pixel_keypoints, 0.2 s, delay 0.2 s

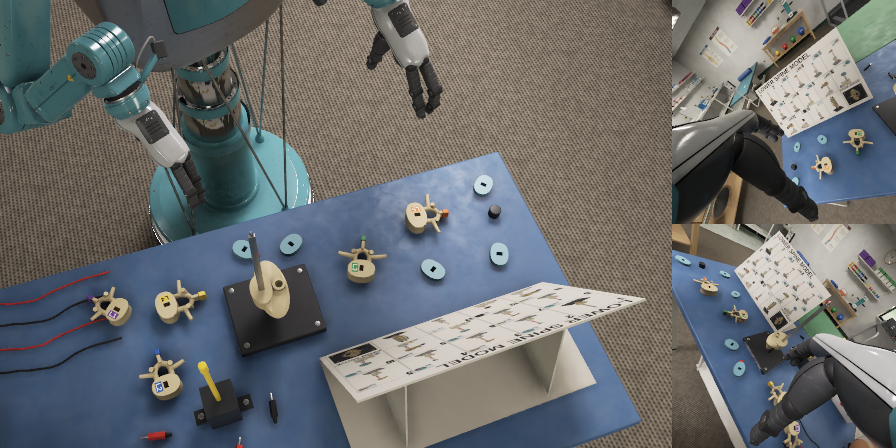R -251 -79 1110, -5 45 89, 64 70 -32, 96, tips 15 -12 123, 21 106 124, 4 106 125. L 94 -210 1077, -1 49 87, -64 -67 36, 96, tips 15 12 123, 21 -106 124, 4 -106 125. Base. Camera 1151, 1 -48 -87

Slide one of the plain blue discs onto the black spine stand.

R327359500320388500362462500 L568208500 B558508428
